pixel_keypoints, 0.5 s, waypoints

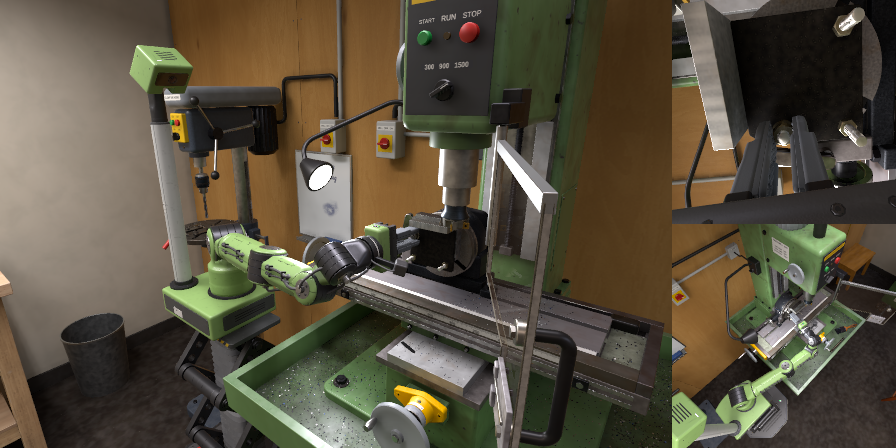R 171 29 911, 78 -22 59, 7 96 26, 17. Camera 695, -2 -95 -30

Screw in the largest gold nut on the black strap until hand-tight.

R536537499577516495571520502
